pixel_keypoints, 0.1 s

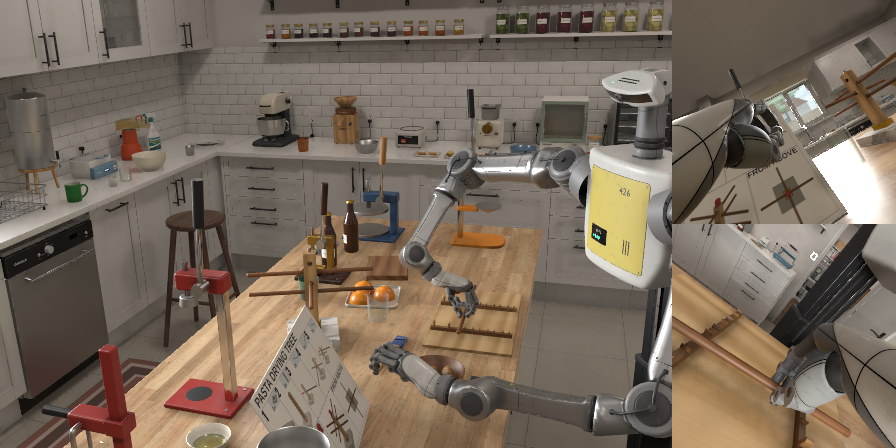R 384 265 2051, 24 94 23, 92 -14 -37, 6, tips 16 39 136, 25 61 135, 8 61 134, -11 43 72. L 116 358 1581, -63 42 65, 55 83 0, 0, tips 27 -88 110, 25 -98 118, 5 -91 120, -14 -84 114. Base. Camera 942, -4 -95 -31

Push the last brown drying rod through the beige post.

R618562496624618495630618497t507534486i497485493m498486492r500500500 L586707500t501498497i500504499m500500500r500500500
